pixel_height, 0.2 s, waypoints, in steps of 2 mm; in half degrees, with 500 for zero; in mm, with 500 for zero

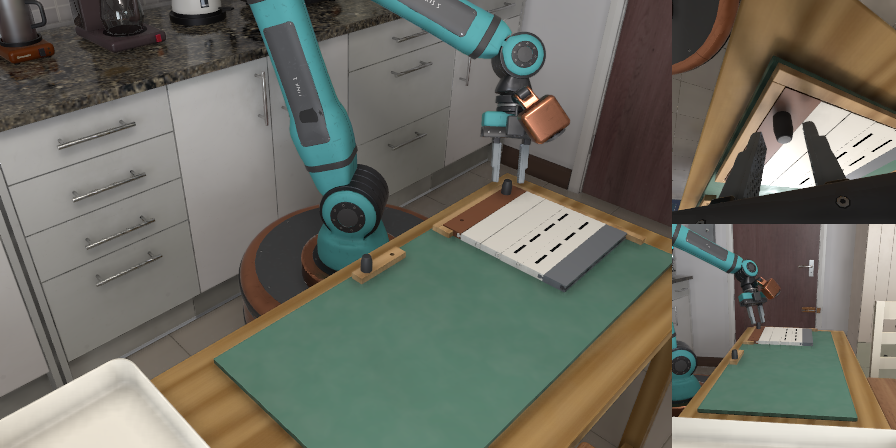R 327 578 1045, -5 90 -44, 99 0 -11, 37. Camera 1377, 0 55 84, 100 1 0

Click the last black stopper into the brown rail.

R505167410499503500504
